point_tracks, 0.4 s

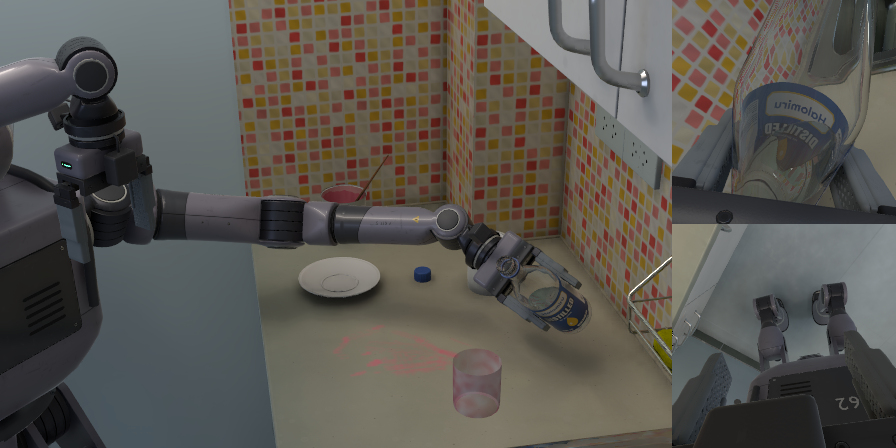R -272 12 1210, 4 90 43, -61 37 -70, 94. L 330 117 1491, 69 54 -48, -59 81 6, 68. Camera 889, -4 -90 -43
0: (96.9, 140.8, 1.158)
1: (146.2, 216.1, 1.250)
2: (74.4, 251.5, 1.170)
10: (493.9, 256.8, 1.549)
11: (537.9, 325.0, 1.494)
12: (573.2, 277.9, 1.488)

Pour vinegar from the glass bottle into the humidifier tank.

0: (96.2, 140.7, 1.158)
1: (145.6, 216.0, 1.250)
2: (73.8, 251.4, 1.170)
10: (489.3, 263.5, 1.550)
11: (537.7, 329.5, 1.508)
12: (565.0, 287.7, 1.486)
